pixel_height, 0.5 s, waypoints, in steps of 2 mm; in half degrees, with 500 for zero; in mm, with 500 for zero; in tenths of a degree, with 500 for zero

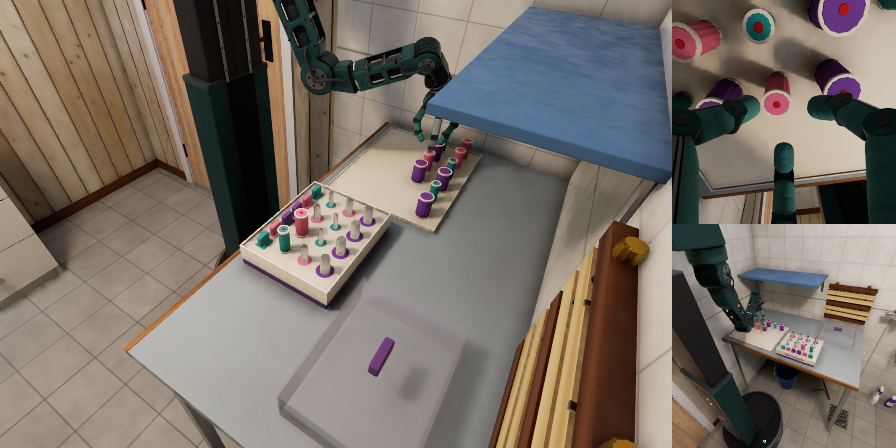R 288 520 904, -1 100 -1, -96 -1 -29, 45, tips 0 -31 153, 26 15 152, -27 15 152. Base. Camera 1468, 3 68 73, 100 -4 0

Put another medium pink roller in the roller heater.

R431145464500500499501i500500500m500500500
